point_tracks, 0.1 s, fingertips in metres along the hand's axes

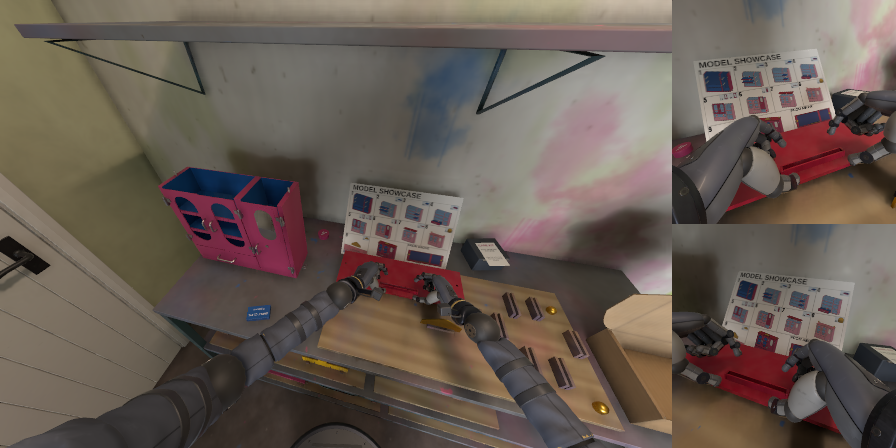R 268 213 741, -49 29 82, 23 -87 44, 28, tips 15 17 124, 15 76 125, 6 43 74, -10 40 66, -22 39 60. L 164 193 760, 62 48 62, -23 87 -44, 28, tips 15 -17 125, 15 -76 125, 6 -43 75, -10 -40 67, -22 -39 60. Base. Camera 1570, 0 -73 -68
0: (448.6, 285.1, 0.642)
1: (415.4, 294.7, 0.731)
2: (416.3, 280.4, 0.752)
3 thumb: (0.015, 0.017, 0.124)
4 index: (0.015, 0.076, 0.125)
5 middle: (0.006, 0.043, 0.074)
6 ring: (-0.010, 0.040, 0.066)
7 little: (-0.022, 0.039, 0.060)
10: (364.1, 267.4, 0.686)
11: (382.3, 287.0, 0.750)
12: (384.1, 273.2, 0.771)
13 thumb: (0.015, -0.017, 0.125)
14 index: (0.015, -0.076, 0.125)
15 middle: (0.006, -0.043, 0.075)
16 ring: (-0.010, -0.040, 0.067)
17 little: (-0.022, -0.039, 0.060)
base: (0.000, 0.000, 0.000)

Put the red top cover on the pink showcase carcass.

0: (447.1, 288.0, 0.654)
1: (414.5, 297.1, 0.742)
2: (415.5, 283.1, 0.763)
7 little: (-0.021, 0.040, 0.060)
10: (363.8, 270.3, 0.693)
11: (381.9, 289.4, 0.757)
12: (383.8, 275.7, 0.778)
13 thumb: (0.015, -0.017, 0.124)
14 index: (0.016, -0.076, 0.125)
17 little: (-0.021, -0.039, 0.060)
